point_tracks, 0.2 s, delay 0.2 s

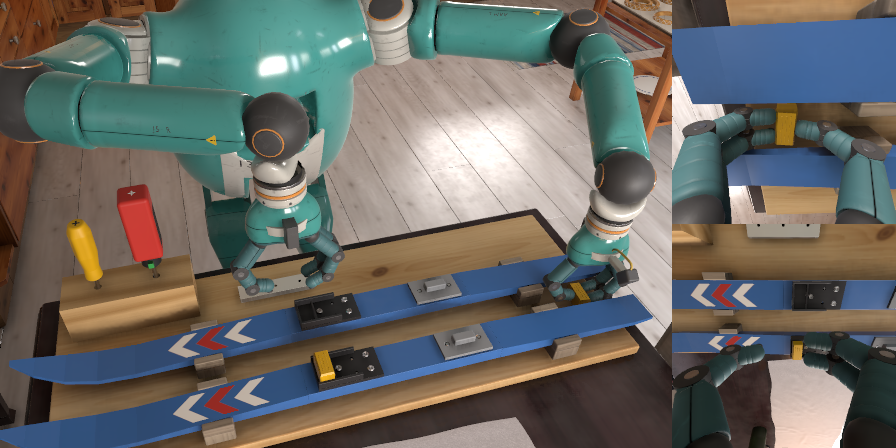R -61 80 783, 2 78 62, 95 -21 23, 38, tips 0 -28 130, 12 27 130, -12 27 130. L 385 117 957, -1 76 65, -98 11 -14, 16, tips 0 19 129, 12 -15 131, -12 -15 131. Base. Camera 740, -1 -76 -65
0: (281.7, 211.5, 0.708)
1: (266.3, 289.8, 0.776)
2: (309.8, 279.4, 0.790)
3: (0.000, -0.028, 0.130)
4: (0.012, 0.027, 0.130)
5: (-0.012, 0.027, 0.130)
10: (599.0, 240.2, 0.879)
11: (566.4, 297.7, 0.954)
12: (587.5, 294.7, 0.959)
13: (0.000, 0.019, 0.129)
14: (0.012, -0.015, 0.131)
15: (-0.012, -0.015, 0.131)
base: (0.000, 0.000, 0.000)

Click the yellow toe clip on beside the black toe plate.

0: (196.2, 224.7, 0.676)
1: (187.4, 304.9, 0.744)
2: (234.3, 294.0, 0.758)
10: (599.0, 240.5, 0.879)
11: (571.0, 297.4, 0.955)
12: (583.1, 295.6, 0.958)
13: (0.000, 0.013, 0.127)
14: (0.012, -0.010, 0.128)
15: (-0.012, -0.011, 0.128)
